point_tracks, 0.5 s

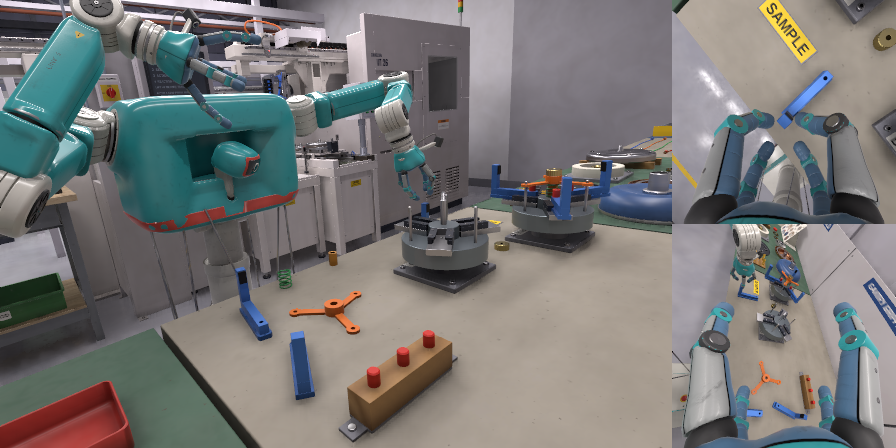R -163 -238 637, 89 31 33, 19 39 -90, 126, tips 0 -73 123, 72 0 123, 0 72 123, -72 0 123. L 228 -87 1013, 42 84 34, 67 -3 -74, 37, tips 0 25 123, 23 0 123, 0 -25 123, -25 0 123. Base. Camera 330, -9 -96 -27
0: (164.4, 48.6, 0.597)
1: (239.9, 79.3, 0.702)
2: (236.7, 84.4, 0.571)
3: (0.000, -0.073, 0.123)
4: (0.072, 0.000, 0.123)
5: (0.000, 0.072, 0.123)
6: (-0.072, 0.000, 0.123)
10: (404.1, 150.0, 0.971)
11: (429.0, 189.6, 0.992)
12: (411.2, 191.6, 1.034)
13: (0.000, 0.025, 0.123)
14: (0.023, 0.000, 0.123)
15: (0.000, -0.025, 0.123)
16: (-0.025, 0.000, 0.123)
base: (0.000, 0.000, 0.000)

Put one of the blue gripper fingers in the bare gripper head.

0: (164.3, 48.7, 0.598)
1: (239.8, 79.4, 0.703)
2: (236.6, 84.4, 0.571)
10: (408.1, 148.7, 0.992)
11: (428.8, 190.8, 0.995)
12: (411.4, 193.3, 1.037)
14: (0.024, 0.000, 0.123)
